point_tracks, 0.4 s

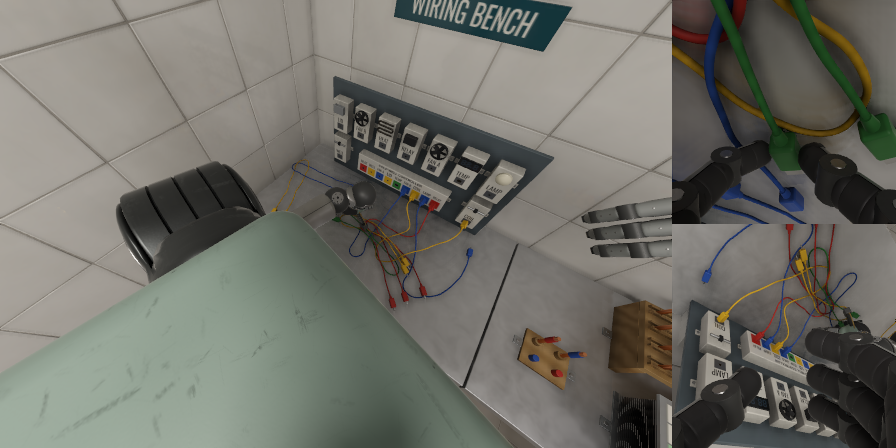R 393 11 318, -25 17 95, -96 7 -26, 27, tips 0 -23 145, 23 21 146, 0 21 146, -23 21 146. L 41 -56 871, -16 12 98, -92 35 -19, 15, tips 0 18 145, 23 -100 132, 0 -15 147, -23 -103 129. Base. Camera 1572, 0 -54 -84
0: (800.7, 212.7, 0.203)
1: (622.3, 229.7, 0.324)
2: (601.3, 232.4, 0.312)
3: (0.000, -0.023, 0.145)
4: (0.023, 0.021, 0.146)
5: (0.000, 0.021, 0.146)
6: (-0.023, 0.021, 0.146)
10: (352.7, 202.2, 0.754)
11: (341.4, 210.2, 0.868)
12: (349.5, 207.2, 0.875)
13: (0.000, 0.018, 0.145)
14: (0.023, -0.100, 0.132)
15: (0.000, -0.015, 0.147)
16: (-0.023, -0.103, 0.129)
base: (0.000, 0.000, 0.000)

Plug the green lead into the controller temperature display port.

0: (799.8, 211.9, 0.204)
1: (622.0, 229.1, 0.324)
2: (601.0, 231.8, 0.312)
3: (0.000, -0.023, 0.144)
4: (0.023, 0.022, 0.146)
5: (0.000, 0.022, 0.146)
6: (-0.023, 0.022, 0.146)
10: (352.9, 199.0, 0.740)
11: (343.3, 206.9, 0.856)
12: (348.0, 205.2, 0.860)
13: (0.000, -0.008, 0.132)
14: (0.023, -0.093, 0.138)
15: (0.000, 0.022, 0.124)
16: (-0.023, -0.097, 0.134)
